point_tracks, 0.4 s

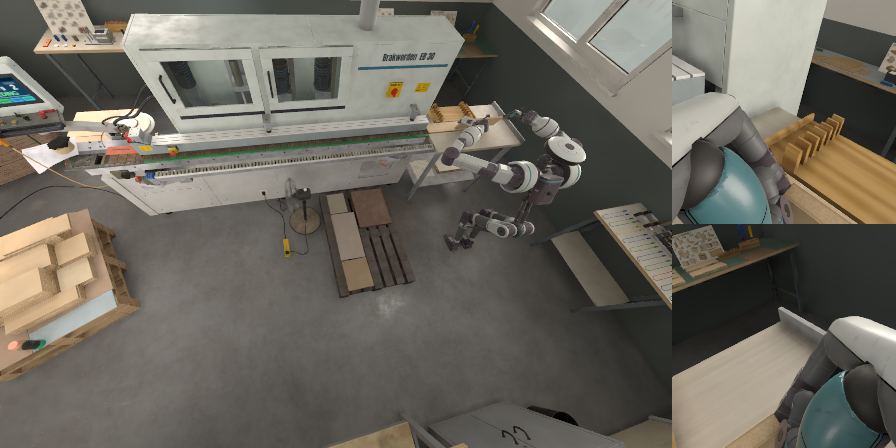R 1638 -1042 2196, -61 -3 79, 59 -69 43, 0, tips 30 54 100, 24 68 156, 9 54 93. L 1197 -963 2121, 15 -28 95, 90 44 -2, 0, tips 30 -55 100, 24 -73 157, 9 -55 93. Base. Camera 2396, 9 -44 -89
0: (517.4, 112.2, 2.101)
1: (501.8, 117.2, 2.192)
2: (502.4, 116.2, 2.200)
3: (0.030, 0.054, 0.100)
4: (0.024, 0.068, 0.156)
5: (0.009, 0.054, 0.093)
10: (466.6, 119.2, 2.007)
11: (462.4, 121.7, 2.121)
12: (460.5, 120.8, 2.121)
13: (0.030, -0.055, 0.100)
14: (0.024, -0.073, 0.157)
15: (0.009, -0.055, 0.093)
base: (0.000, 0.000, 0.000)

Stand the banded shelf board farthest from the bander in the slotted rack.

0: (505.1, 109.5, 2.102)
1: (489.9, 114.6, 2.192)
2: (490.5, 113.6, 2.200)
3: (0.029, 0.054, 0.100)
4: (0.032, 0.030, 0.137)
10: (456.8, 115.8, 2.015)
11: (453.6, 118.4, 2.127)
12: (451.7, 117.5, 2.128)
14: (0.034, -0.029, 0.137)
